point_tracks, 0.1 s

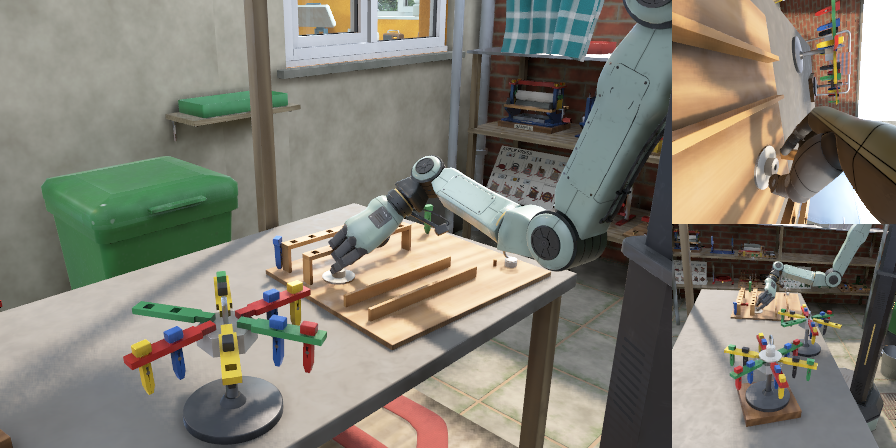R 17 84 1314, -53 57 63, -58 29 -76, 22, tips 20 28 148, 20 85 150, 8 52 89, -13 48 80. Base. Camera 582, -2 -94 -34
0: (374.9, 230.6, 1.239)
1: (348.6, 258.9, 1.330)
2: (337.5, 265.5, 1.299)
3: (0.020, 0.028, 0.148)
4: (0.020, 0.085, 0.150)
5: (0.008, 0.052, 0.089)
6: (-0.013, 0.048, 0.080)
base: (0.000, 0.000, 0.000)

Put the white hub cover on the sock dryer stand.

0: (371.7, 234.7, 1.246)
1: (345.7, 262.6, 1.337)
2: (334.8, 269.1, 1.306)
4: (0.020, 0.083, 0.150)
5: (0.008, 0.053, 0.089)
